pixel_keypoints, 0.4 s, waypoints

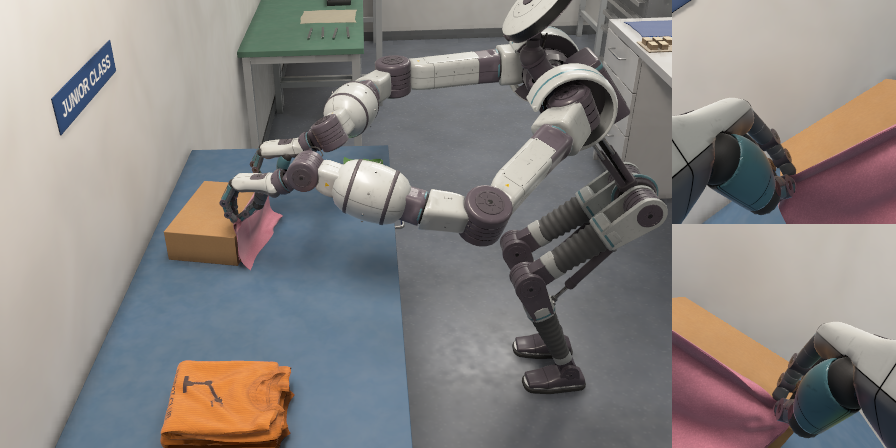R -209 -123 2140, -37 75 54, -90 -43 -3, 0, tips 22 53 151, 30 68 154, 6 67 153. L -256 -23 1938, -37 75 54, 90 43 3, 0, tips 23 -51 151, 31 -68 154, 6 -64 152. Base. Camera 1892, -4 -86 -51

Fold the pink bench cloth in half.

R441372492430426493424422493t503519492i499486495m500497498 L416424495407481495399476495t501481493i499515494m500502499 B500500500
